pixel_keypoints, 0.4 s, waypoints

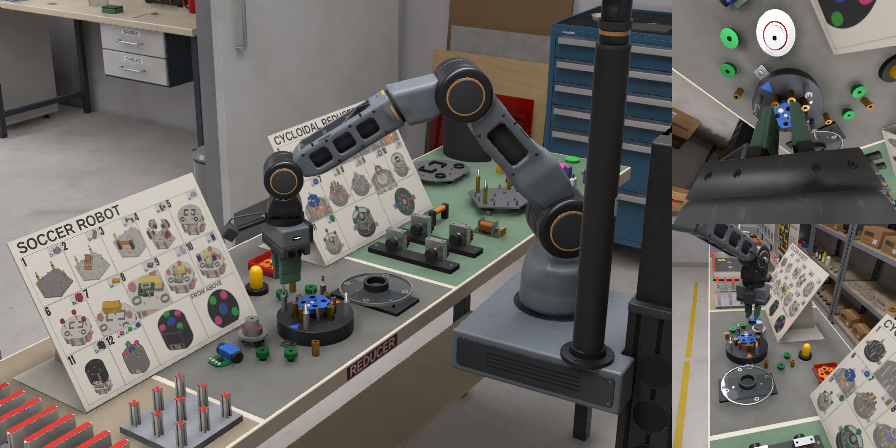R -89 89 1865, 2 93 37, -44 -32 84, 17. Base. Camera 899, -2 -93 -37

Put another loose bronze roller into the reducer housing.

R466511469477608475458602466 B500500500
